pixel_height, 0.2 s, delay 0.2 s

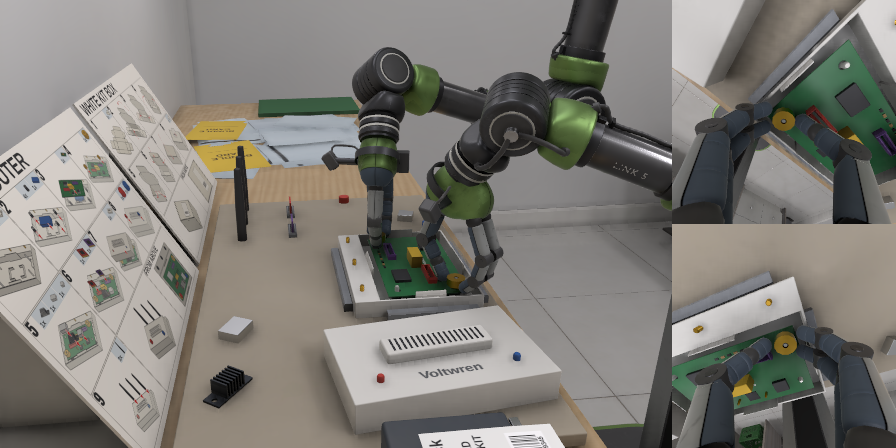R 60 380 897, 1 100 4, 15 -4 99, 27, tips 0 -23 145, 12 22 147, -12 21 146. L 155 380 748, 2 100 -2, -73 3 69, 25, tips 0 21 145, 12 -21 146, -12 -22 147. Base. Camera 435, -1 38 93, 100 1 0

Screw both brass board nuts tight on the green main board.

R376232054500500500489t500503500i500494500m500492500 L455275054500500500491t500499501i500510500m500504499 B500500500
